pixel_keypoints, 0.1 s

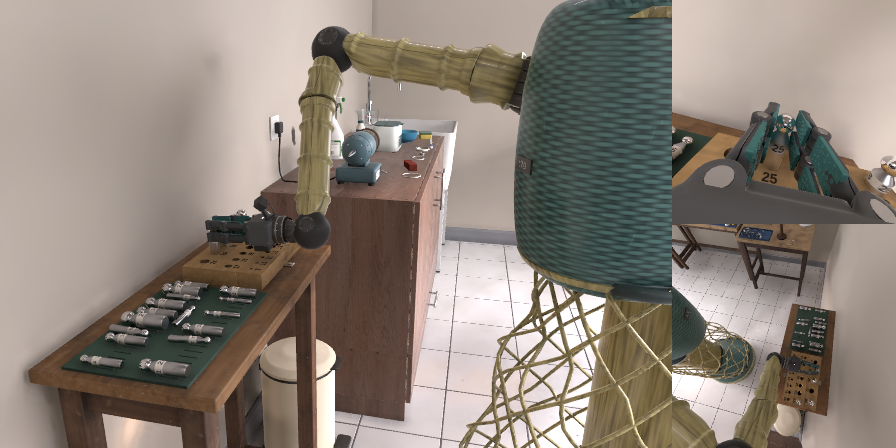R -279 11 1290, -97 -1 25, 24 -30 92, 24. Camera 510, 0 -95 -31

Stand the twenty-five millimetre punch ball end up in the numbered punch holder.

R429515503380516512383511494
